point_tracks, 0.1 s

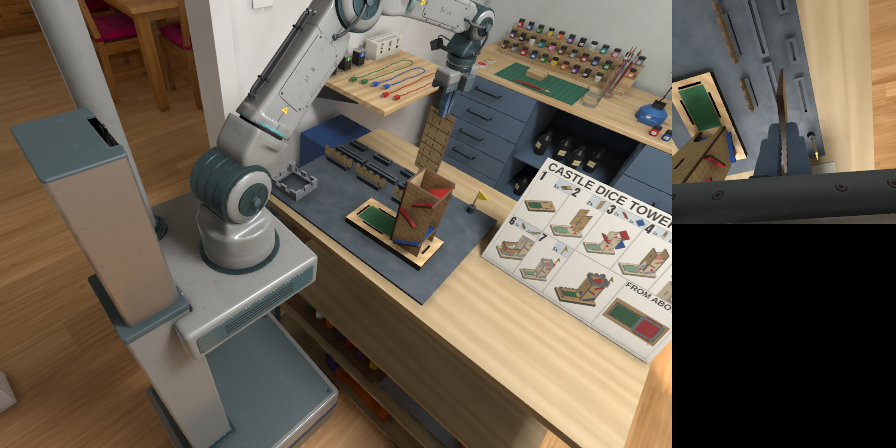R 288 -300 998, -9 70 71, 78 -39 49, 5. Base. Camera 754, 9 -70 -71
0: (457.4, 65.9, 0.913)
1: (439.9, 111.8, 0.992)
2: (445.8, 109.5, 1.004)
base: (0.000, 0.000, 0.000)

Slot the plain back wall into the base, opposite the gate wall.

0: (470.0, 73.6, 0.876)
1: (450.8, 120.1, 0.958)
2: (457.0, 119.1, 0.964)
